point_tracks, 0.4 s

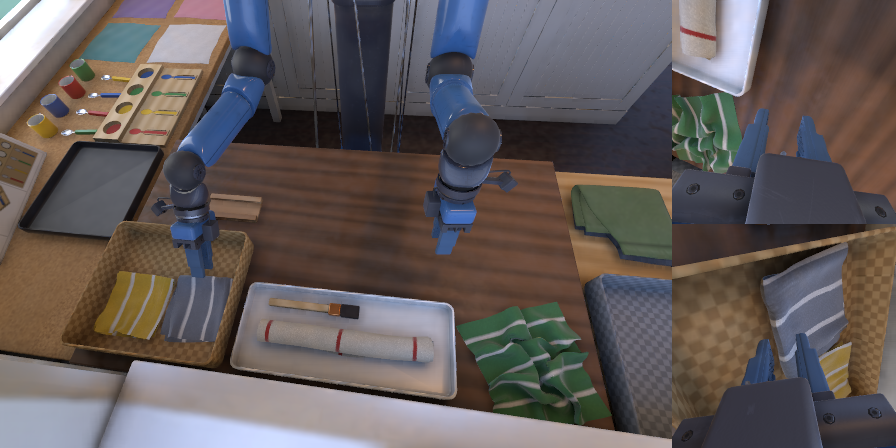R -300 98 736, -2 91 42, -14 41 -90, 26. L 206 31 640, 4 69 72, 3 -72 69, 32. Base. Camera 1540, -6 -49 -87
0: (192.5, 217.6, 0.686)
1: (206.2, 261.4, 0.757)
2: (195.8, 272.2, 0.716)
10: (454.5, 192.4, 0.553)
11: (438.3, 229.3, 0.658)
12: (443.4, 249.6, 0.622)
base: (0.000, 0.000, 0.000)

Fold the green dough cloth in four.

0: (186.6, 212.8, 0.665)
1: (203.4, 255.6, 0.743)
2: (192.1, 268.3, 0.701)
10: (454.6, 192.3, 0.553)
11: (438.4, 229.2, 0.658)
12: (443.5, 249.6, 0.622)
